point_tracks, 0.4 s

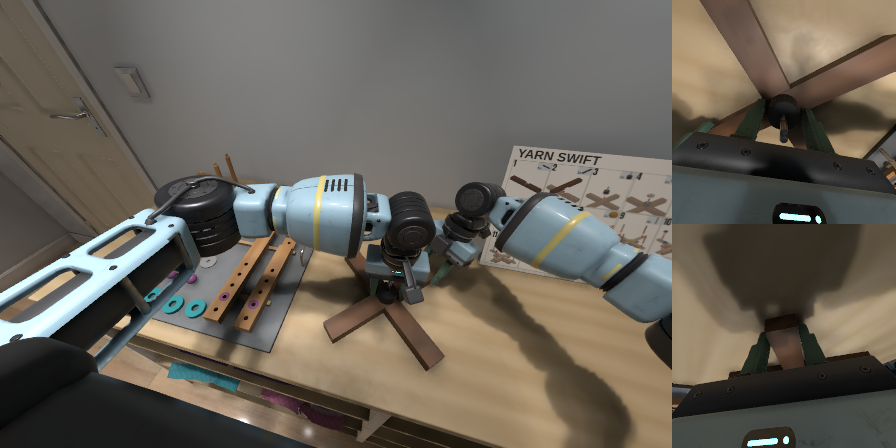R 227 119 557, -29 80 52, 51 59 -63, 40. L 113 148 493, 0 74 68, -98 -13 14, 51. Base. Head 14 43. Camera 489, 0 -73 -68
0: (454.3, 233.4, 0.494)
1: (417.8, 262.5, 0.576)
2: (436.3, 280.2, 0.538)
10: (396.7, 255.6, 0.412)
11: (370.3, 287.9, 0.498)
12: (403.1, 293.4, 0.488)
base: (0.000, 0.000, 0.000)
head: (0.240, 0.748)

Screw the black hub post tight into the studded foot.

0: (454.3, 233.4, 0.494)
1: (418.0, 262.8, 0.575)
2: (436.1, 280.0, 0.538)
10: (396.6, 255.8, 0.412)
11: (375.8, 300.5, 0.476)
12: (396.6, 281.4, 0.510)
head: (0.237, 0.746)
